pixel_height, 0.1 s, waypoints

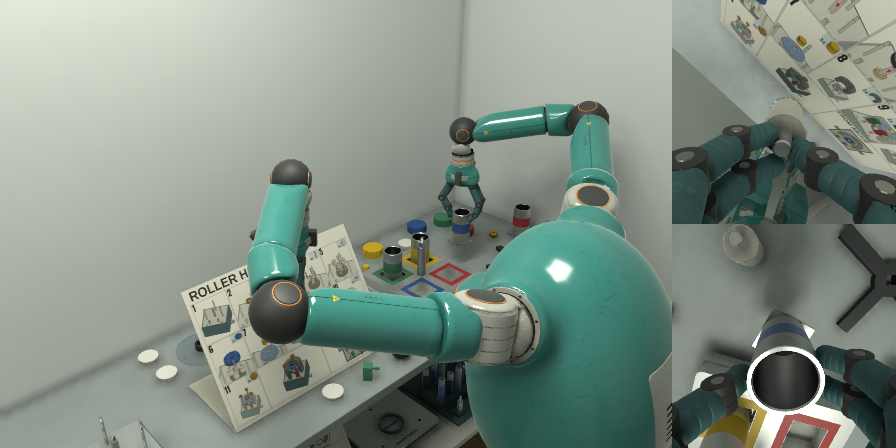R 310 827 1623, 2 100 -2, 90 -3 -44, 40, tips 0 -29 145, 12 29 147, -12 28 146. L -100 711 1094, -1 100 0, 12 0 99, 3, tips 0 11 145, 12 -11 147, -12 -6 145. Base. Camera 979, -2 46 89, 100 4 0

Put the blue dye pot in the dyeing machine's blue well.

R464227159500494499485t500514496i500488497m500489497 L296289267500499500497t500496498i500506498m500499500 B500500500
